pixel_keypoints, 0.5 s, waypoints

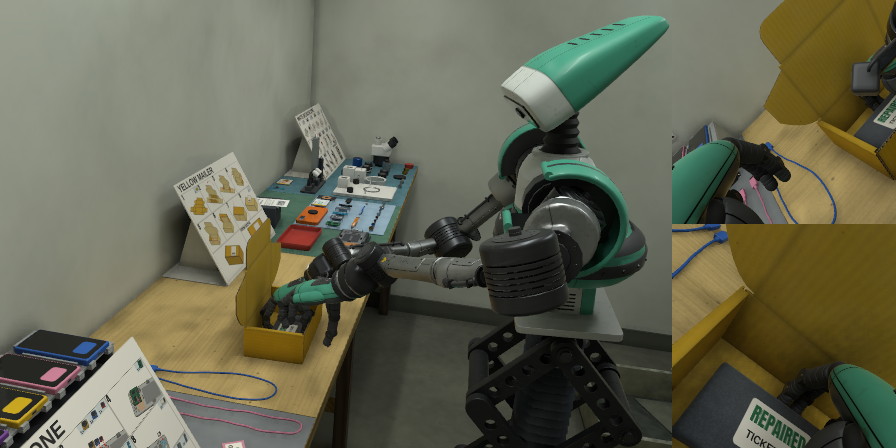R -113 245 1455, -7 94 34, -98 -12 14, 65, tips 15 8 125, 24 88 126, 7 88 125, -11 42 56, -22 42 51. L -53 200 1193, -21 89 40, 86 36 -35, 71, tips 15 -4 124, 24 -90 125, 6 -90 125, -10 -40 66, -21 -39 60. Base. Camera 1540, 6 -94 -33

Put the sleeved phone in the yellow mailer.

R452586500469660500432652501t500496500i500504500m500504500r500500500l500500500 L484575500t500500500i500500500m501499500r500499499l500500500
